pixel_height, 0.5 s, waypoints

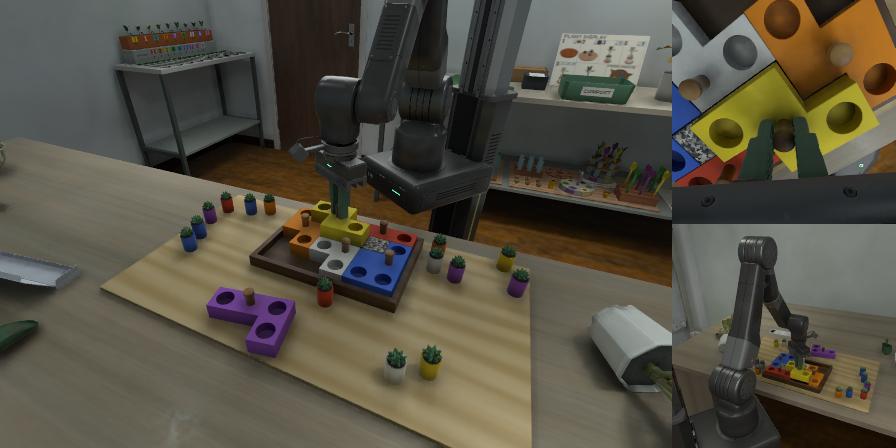R 9 365 616, 0 100 0, -57 1 82, 16. Base. Camera 454, 0 54 84, 100 0 0

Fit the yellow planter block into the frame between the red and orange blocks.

R339221062500500500484 B500500500
